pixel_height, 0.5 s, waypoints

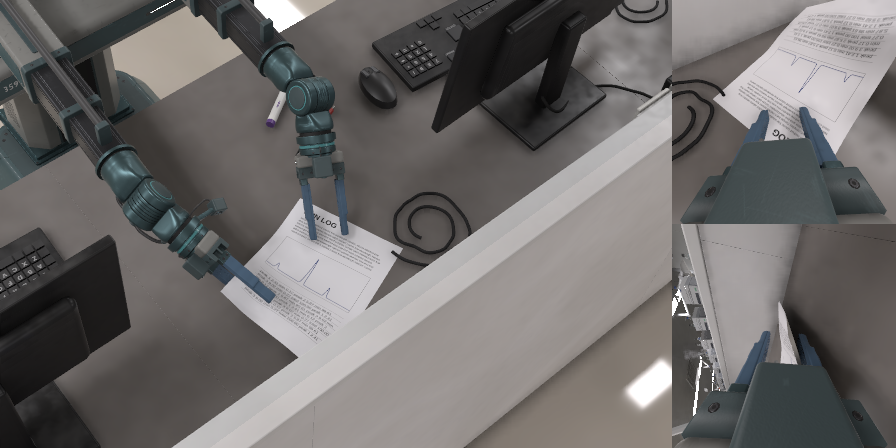R -58 1561 841, 77 41 -48, -36 91 21, 40. L 53 1614 1008, 16 64 -75, -98 0 -21, 45. Camera 1630, 3 84 53, 100 -4 0

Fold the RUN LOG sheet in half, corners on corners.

R273304069499494499500 L327230013501500501500
